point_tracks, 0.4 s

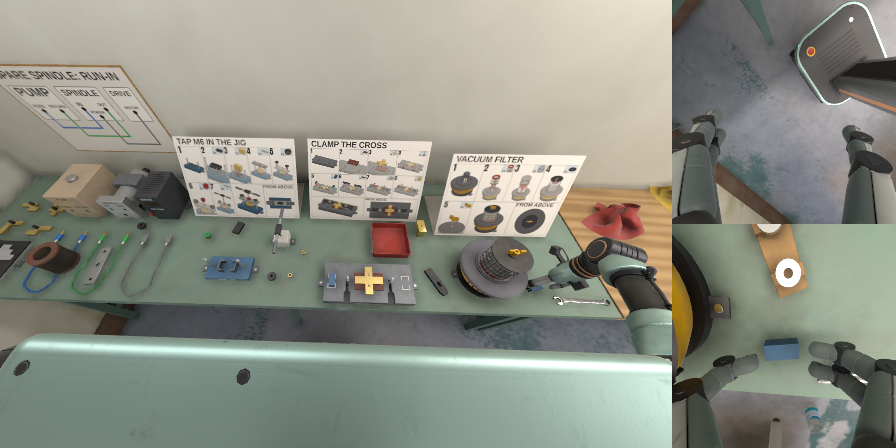R 659 200 727, 1 54 84, 99 -12 7, 48, tips 0 -33 130, 12 32 131, -12 32 131. L -328 420 654, 0 54 84, 75 56 -36, 126, tips 0 75 145, 12 -74 147, -12 -74 147. Base. Camera 1609, 0 -54 -84
0: (570.6, 271.4, 0.626)
1: (528.3, 286.0, 0.725)
2: (547.9, 283.2, 0.729)
3: (0.000, -0.033, 0.130)
4: (0.012, 0.032, 0.131)
5: (-0.012, 0.032, 0.131)
10: (202.0, 366.8, 0.553)
11: (237.3, 387.4, 0.627)
12: (209.0, 347.7, 0.680)
13: (0.000, 0.075, 0.145)
14: (0.012, -0.074, 0.147)
15: (-0.012, -0.074, 0.147)
base: (0.000, 0.000, 0.000)

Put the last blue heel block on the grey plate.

0: (568.0, 272.2, 0.633)
1: (526.4, 286.6, 0.732)
2: (545.9, 283.8, 0.737)
3: (0.000, -0.034, 0.130)
4: (0.012, 0.031, 0.130)
10: (201.9, 366.9, 0.553)
11: (237.3, 387.5, 0.627)
12: (209.0, 347.8, 0.680)
